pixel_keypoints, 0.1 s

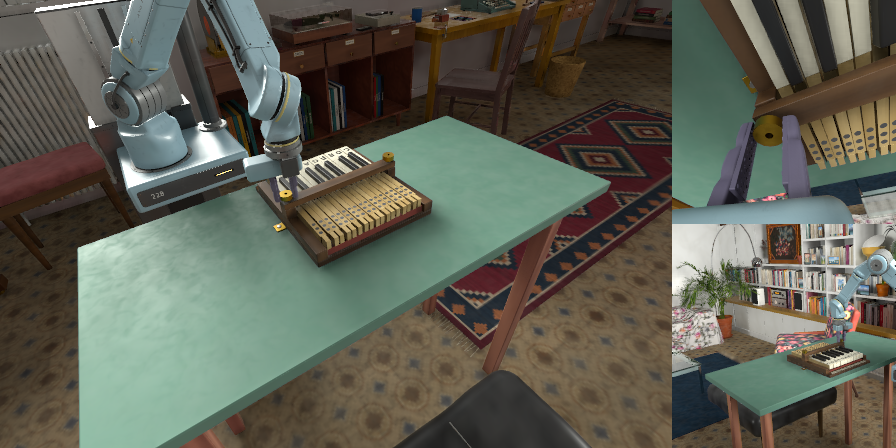R -91 -65 708, 7 77 63, 94 -26 22, 24. Base. Camera 479, -8 -77 -63

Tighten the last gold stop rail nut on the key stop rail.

R446372495446453506464454484
